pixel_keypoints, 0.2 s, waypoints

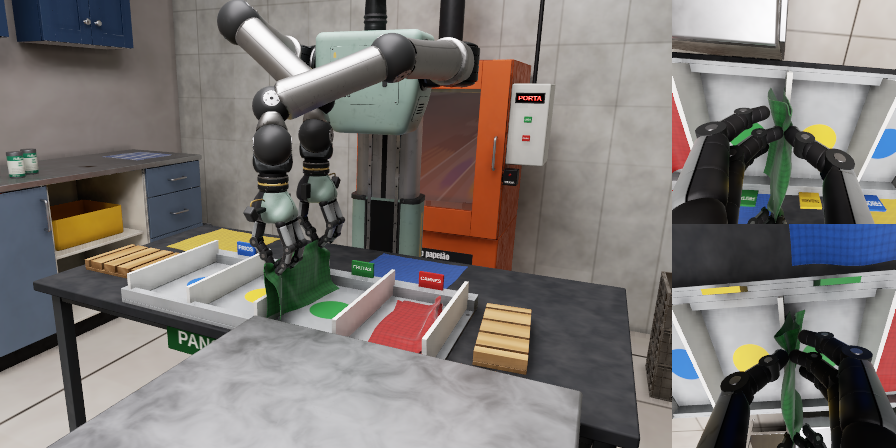R -45 30 1212, -1 97 25, 90 12 -43, 0, tips 0 -4 144, 23 25 147, 0 14 145, -23 25 146. L -123 76 1054, -1 97 25, -89 -12 43, 0, tips 0 9 144, 23 -25 147, 0 -8 145, -23 -25 146. Base. Camera 460, 1 -97 -25

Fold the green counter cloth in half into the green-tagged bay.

R479434498474510500484513497t500514492i500501501m500479491r500501500 L437462498t500487494i500500500m500519490r500499500
